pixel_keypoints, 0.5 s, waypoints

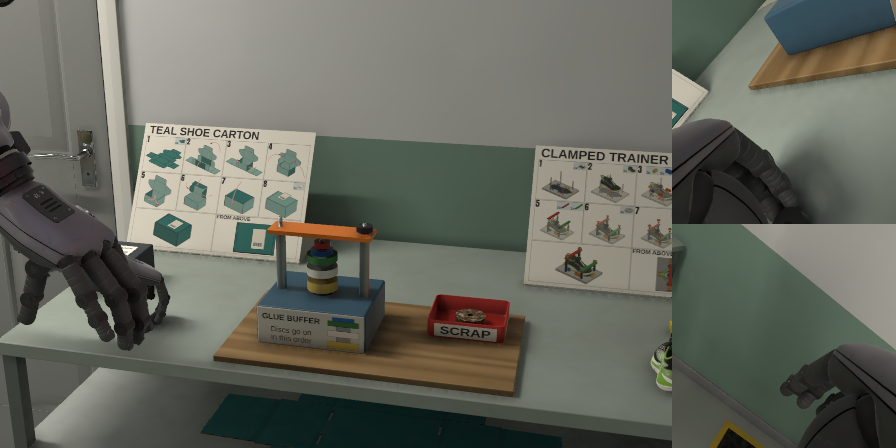R -240 90 879, 0 94 33, 97 8 -23, 96, tips 15 -12 123, 26 105 124, 5 106 125, -16 106 122, -40 102 103. L -360 180 1758, 1 94 33, -81 20 -55, 28, tips 15 -24 124, 22 -67 126, 5 -67 126, -11 -40 66, -27 -38 59. Base. Camera 763, 0 -94 -33

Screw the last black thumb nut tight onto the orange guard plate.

L306553500304643503318637497t501492498i500507499m500506499r500499499l500500500 B500500500
